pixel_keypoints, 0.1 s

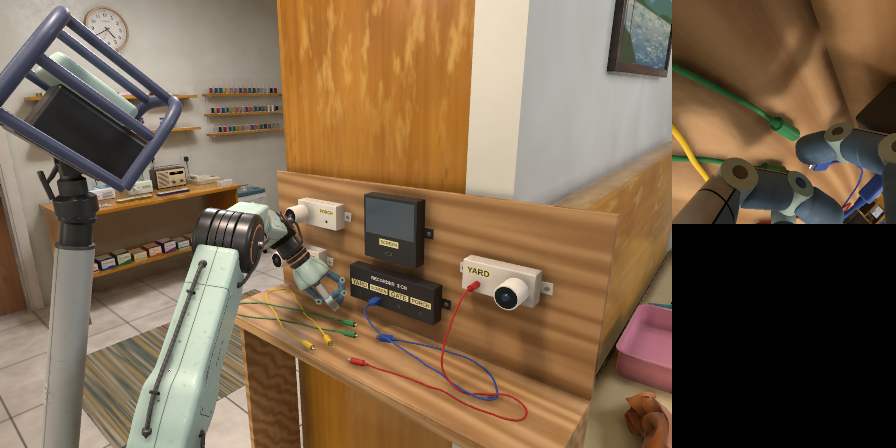R 2 214 1123, 59 79 14, 75 -49 -44, 25, tips 0 26 105, 15 9 133, -16 9 132. Base. Camera 1393, -3 -96 -27

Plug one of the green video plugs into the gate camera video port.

R473571501492631502508619499t500502497i500500500m500500500 B500500500
